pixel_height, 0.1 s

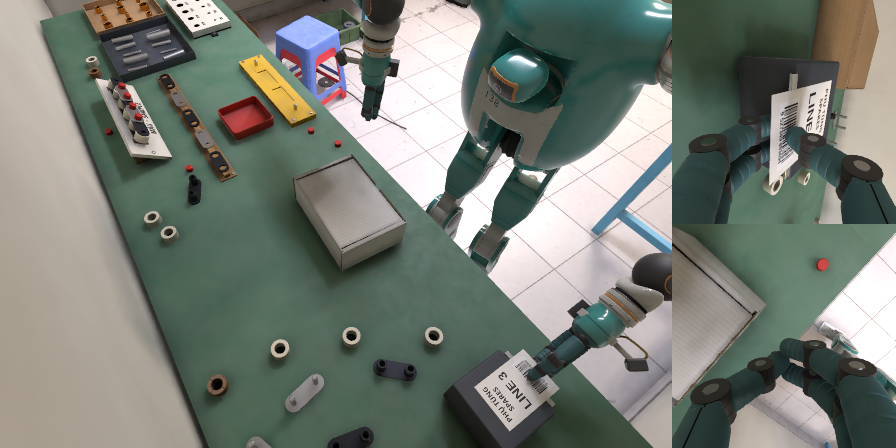R 71 581 708, -5 100 -5, 26 6 96, 0, tips 0 -4 145, 12 5 146, -12 5 146. L 327 672 174, -69 58 -44, -49 -81 -32, 1, tips 0 10 147, 12 -8 147, -12 -8 147. Base. Camera 751, 0 82 57, 100 1 0

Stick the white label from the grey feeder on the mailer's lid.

R368113170t500502499i500498500m500499499 L537371079500500500499t500492496i500504497m500505497 B500500500
